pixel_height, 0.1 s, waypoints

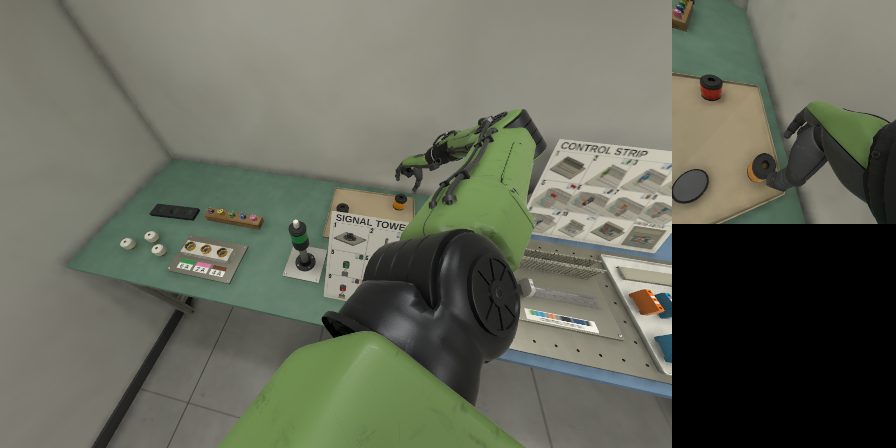R 267 597 626, -1 100 -8, -65 5 76, 41, tips 15 8 125, 15 86 125, 7 43 74, -10 40 66. Base. Head -52 54. Camera 736, 0 81 59, 100 0 0

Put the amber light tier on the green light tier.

R403189104499498501500m500500500r500500500 B500500500 E501500
